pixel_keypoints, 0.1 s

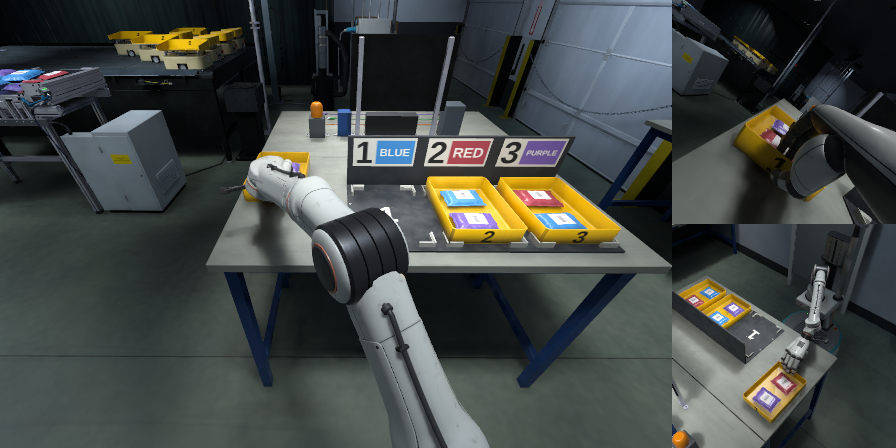R -220 -111 978, -5 44 90, -12 -89 43, 25, tips 21 43 176, 30 90 177, 6 89 178, -17 89 173, -39 92 155. Base. Head 0 38. Camera 568, 0 -79 -62

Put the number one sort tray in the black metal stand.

R430427514436464515436451510t500502500i500497500m500495500r500495500l500495500 B500500500 E500501
